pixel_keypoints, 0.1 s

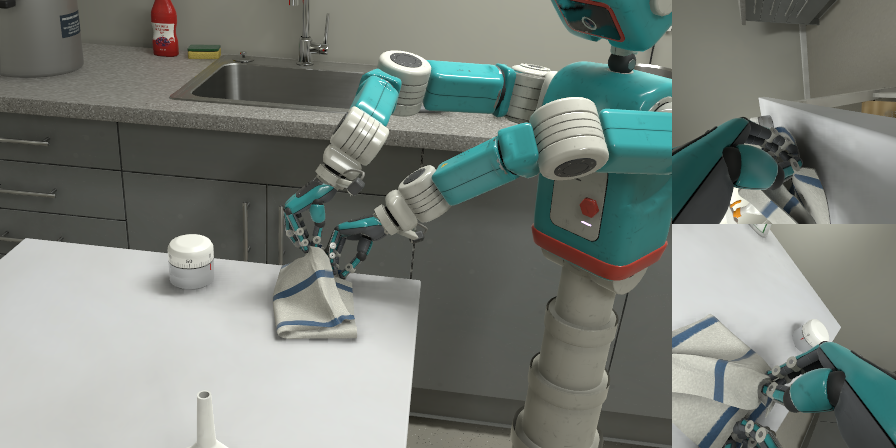R -41 29 996, 5 96 27, -100 6 -5, 0, tips 11 21 83, 17 30 82, 3 32 84, -8 29 80, -17 30 72. L 5 67 1042, -39 92 -10, 85 31 -42, 2, tips 10 -24 81, 13 -37 83, 3 -36 82, -8 -31 80, -19 -33 72. Camera 1452, 4 -90 -43

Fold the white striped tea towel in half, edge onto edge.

R464400500474530500464531500t500520492i496494497m500494497r500500500l500500500 L547445495519565496509559494t500500500i500501500m500499500r500500500l501500500
